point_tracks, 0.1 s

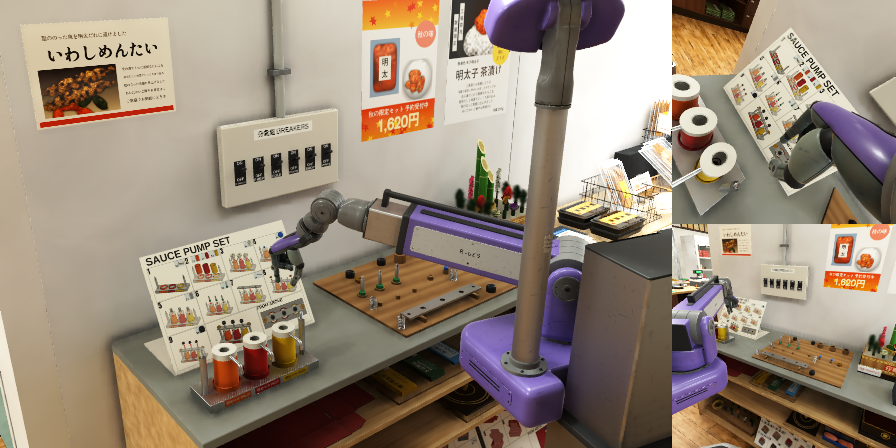R -125 136 1632, 0 94 35, -90 -15 41, 12, tips 15 26 121, 15 69 123, 6 37 87, -8 32 78, -18 32 70. Base. Camera 925, 0 -93 -36
0: (282.7, 232.8, 1.590)
1: (289.9, 279.5, 1.626)
2: (278.5, 277.1, 1.639)
3: (0.015, 0.026, 0.121)
4: (0.015, 0.069, 0.123)
5: (0.006, 0.037, 0.087)
6: (-0.008, 0.032, 0.078)
7: (-0.018, 0.032, 0.070)
base: (0.000, 0.000, 0.000)

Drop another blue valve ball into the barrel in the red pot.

0: (299.7, 227.0, 1.636)
1: (305.9, 272.8, 1.671)
2: (295.4, 269.8, 1.687)
3: (0.015, 0.026, 0.122)
7: (-0.018, 0.032, 0.071)
